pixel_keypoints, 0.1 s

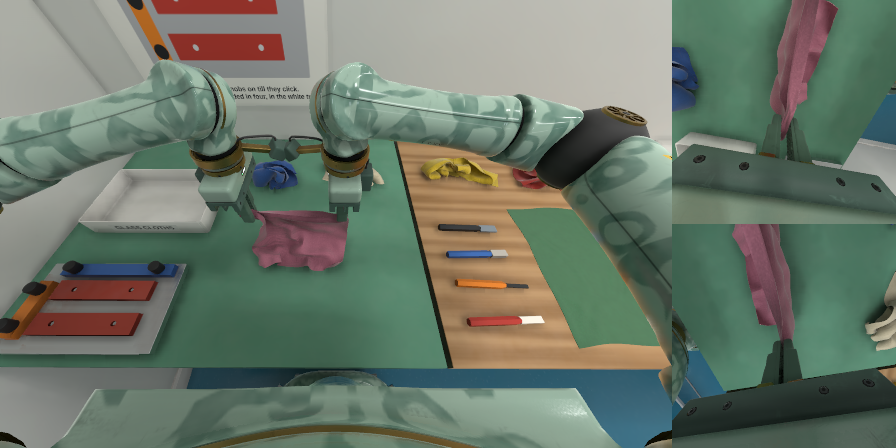R 12 -21 440, -1 58 81, -1 -81 58, 2. L -169 -22 437, 0 58 82, -1 82 -58, 10. Base. Head 0 55. Camera 1291, 0 -57 -82

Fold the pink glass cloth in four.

R507411551505489537505472543 L393410551415487545418473536 B500500500 E499500
